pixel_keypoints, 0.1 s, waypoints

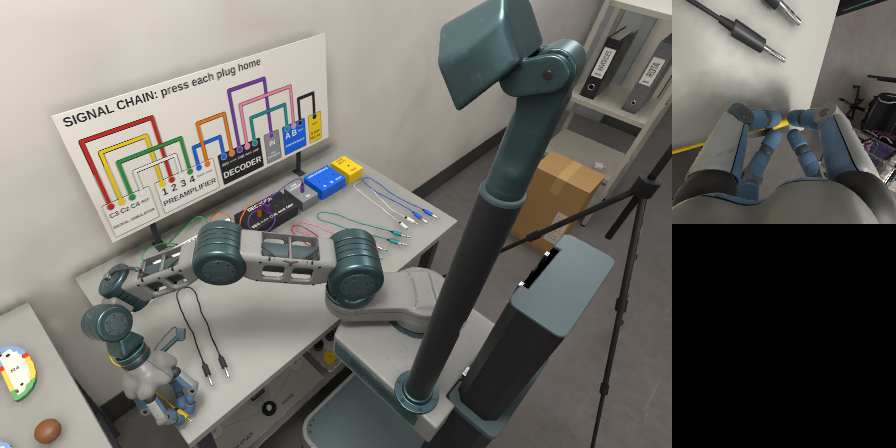R -338 404 910, 38 83 42, 15 39 -91, 19, tips 0 -19 156, 19 0 157, 0 19 157, -18 0 156. Base. Camera 965, 6 -72 -70

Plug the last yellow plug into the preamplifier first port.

R314721500345772492344783511t500513494i479500490m500479489r520500489 B500500500
